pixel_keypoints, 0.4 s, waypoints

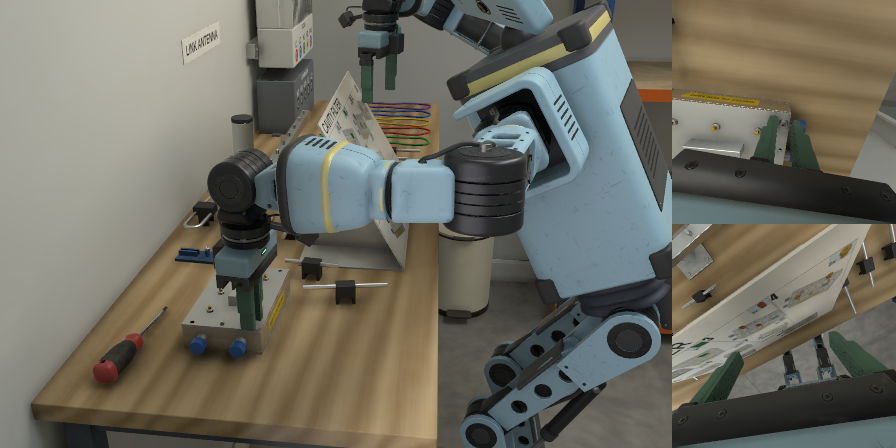R 87 -270 1415, 1 91 41, 43 -37 82, 110. L -120 132 998, 1 91 41, -26 40 -88, 17. Base. Camera 1468, -1 -91 -41

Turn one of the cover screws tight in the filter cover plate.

R543209500 L410522500422644504408628497
